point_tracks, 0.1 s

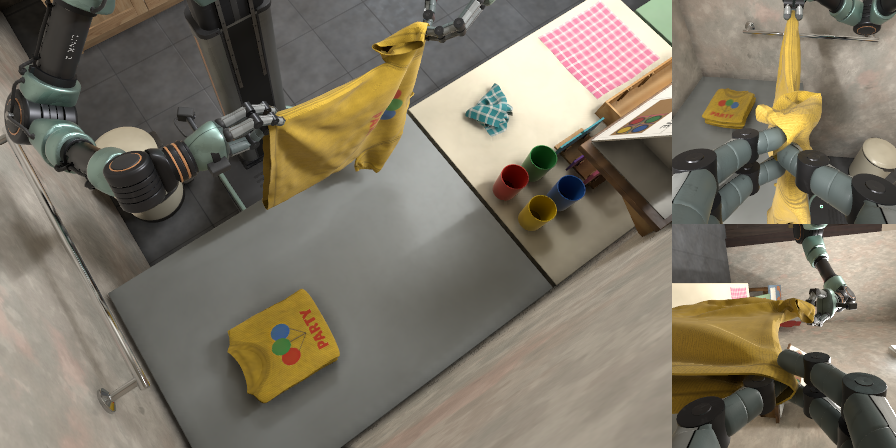R -105 -171 818, 81 -47 35, 15 -41 -90, 0, tips 0 -4 145, 12 4 147, -12 4 147. L 163 -343 880, -72 64 26, -59 -76 26, 0, tips 0 4 142, 12 -6 145, -12 -5 145. Base. Camera 1197, 1 -33 -94
0: (204.5, 148.8, 0.776)
1: (270.5, 122.1, 0.827)
2: (271.0, 114.8, 0.809)
3: (0.000, -0.004, 0.145)
4: (0.012, 0.004, 0.147)
5: (-0.012, 0.004, 0.147)
10: (482.1, -25.1, 0.848)
11: (424.3, 24.1, 0.882)
12: (431.5, 31.6, 0.877)
13: (0.000, 0.004, 0.142)
14: (0.012, -0.006, 0.145)
15: (-0.012, -0.005, 0.145)
base: (0.000, 0.000, 0.000)

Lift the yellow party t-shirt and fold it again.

0: (204.4, 148.7, 0.776)
1: (270.4, 122.0, 0.827)
2: (270.9, 114.6, 0.809)
3: (0.000, 0.021, 0.130)
4: (0.012, -0.017, 0.135)
5: (-0.012, -0.018, 0.136)
10: (482.1, -25.1, 0.848)
11: (424.3, 24.0, 0.882)
12: (431.5, 31.5, 0.877)
13: (0.000, -0.013, 0.132)
14: (0.012, 0.008, 0.137)
15: (-0.012, 0.009, 0.138)
